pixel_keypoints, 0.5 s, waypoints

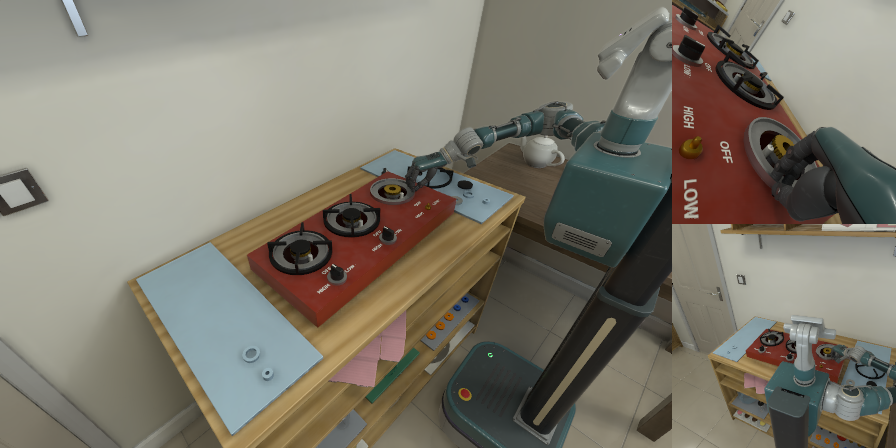R 271 -126 1163, -30 76 57, -95 -18 -25, 0, tips 15 41 123, 24 53 125, 6 53 124, -10 43 56, -22 42 51. Base. Camera 1558, -4 -79 -61

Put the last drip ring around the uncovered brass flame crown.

R593399500580445501573442499t500493500i500507500m500507501r500499502l501500500 B500500500
